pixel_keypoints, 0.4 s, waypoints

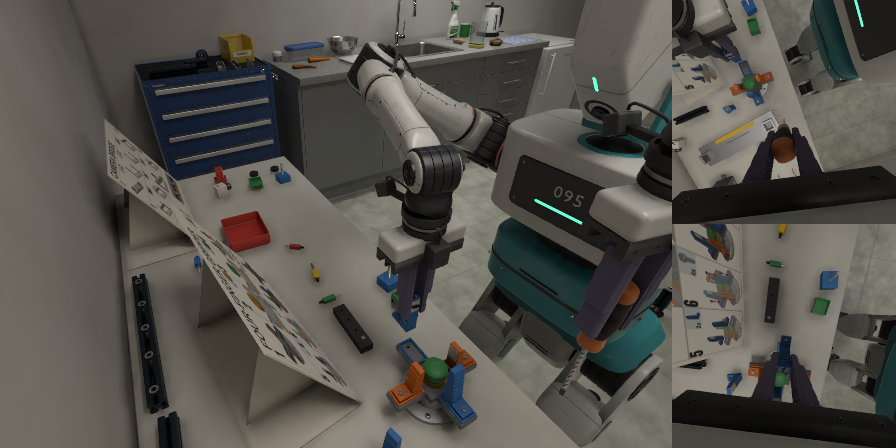R 129 141 637, 1 82 57, 88 -28 38, 21. L 298 106 416, 2 82 58, 96 -17 21, 30. Base. Camera 636, -2 -82 -57

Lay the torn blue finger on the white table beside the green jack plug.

R528474705522549692530545678 L815509501771636492757642508 B500500500
